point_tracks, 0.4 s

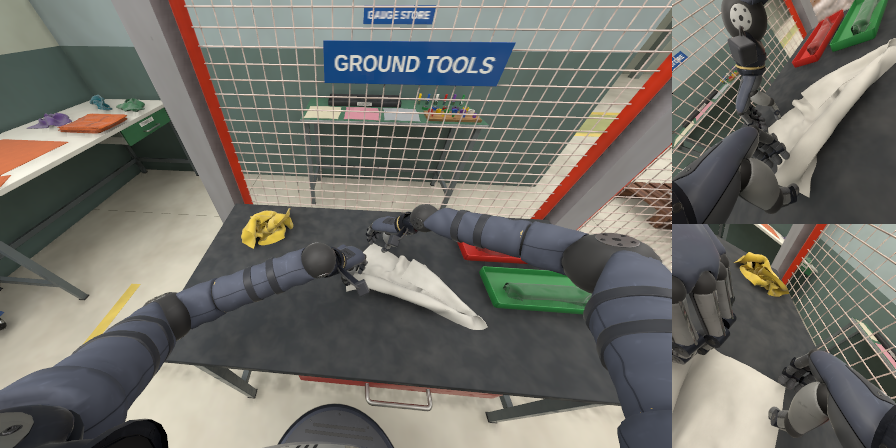R 143 71 764, -2 69 72, -69 -53 48, 35, tips 16 22 124, 21 71 125, 4 71 125, -12 71 122, -27 74 109. L 51 151 656, 5 67 74, -65 59 -49, 36, tips 15 -21 124, 21 -72 125, 4 -72 125, -13 -73 121, -28 -75 109. Base. Head 5 45. Camera 1477, 0 -71 -71
0: (383.1, 219.2, 0.677)
1: (383.3, 248.5, 0.751)
2: (370.7, 239.3, 0.777)
3: (0.016, 0.022, 0.124)
4: (0.021, 0.071, 0.125)
5: (0.004, 0.071, 0.125)
6: (-0.012, 0.071, 0.122)
7: (-0.027, 0.074, 0.109)
10: (353.1, 251.2, 0.566)
11: (346.6, 281.5, 0.642)
12: (358.2, 268.2, 0.669)
13: (0.015, -0.021, 0.124)
14: (0.021, -0.072, 0.125)
15: (0.004, -0.072, 0.125)
16: (-0.013, -0.073, 0.121)
17: (-0.028, -0.075, 0.109)
base: (0.000, 0.000, 0.000)
head: (0.086, 0.786)

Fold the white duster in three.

0: (383.0, 220.9, 0.682)
1: (383.2, 249.9, 0.756)
2: (370.6, 240.6, 0.782)
3: (0.016, 0.021, 0.124)
4: (0.021, 0.071, 0.126)
7: (-0.028, 0.073, 0.110)
10: (354.9, 255.6, 0.585)
11: (348.2, 283.5, 0.663)
12: (360.7, 272.4, 0.686)
13: (0.015, -0.023, 0.124)
15: (0.004, -0.071, 0.125)
16: (-0.013, -0.070, 0.121)
17: (-0.027, -0.073, 0.109)
